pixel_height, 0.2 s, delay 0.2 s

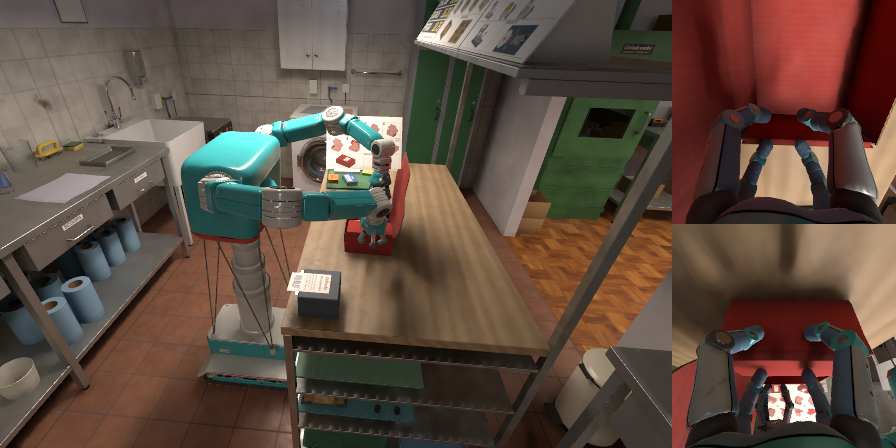R 139 603 928, 6 84 54, -64 -38 66, 63, tips 0 -37 123, 38 0 123, 0 39 123, -38 0 123. L 185 593 1149, 1 100 -9, -76 -5 -65, 42, tips 0 28 123, 28 0 123, 0 -28 124, -27 0 123. Base. Camera 688, 1 52 85, 100 -3 0

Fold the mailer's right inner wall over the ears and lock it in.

R373238063490501500499t500500500i500500500m500499500r500500500 L377203085499500500504t500500500i500500500m500495501r489500502 B500500500
